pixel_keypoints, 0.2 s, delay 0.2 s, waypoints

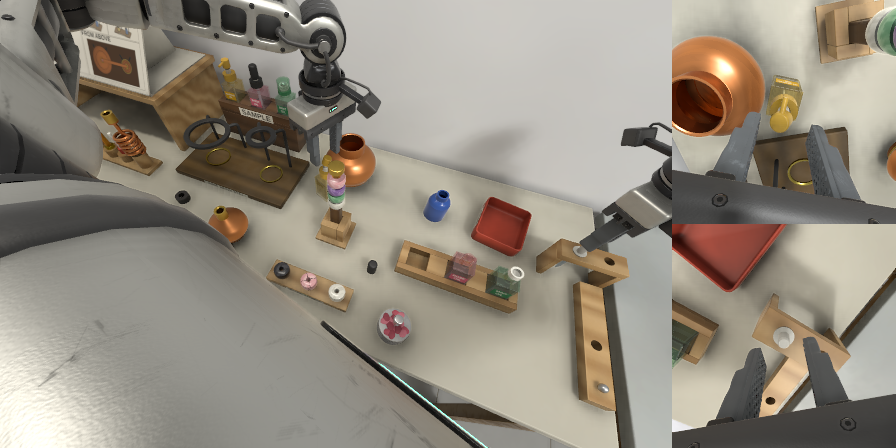R 422 23 438, 0 54 84, 92 -32 21, 34. L -21 -140 537, 0 54 84, -72 58 -38, 41. Base. Head 37 57. Camera 502, 0 -54 -84

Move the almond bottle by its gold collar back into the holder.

R841446500 L487344586478428572499406569 B500500500 E496500
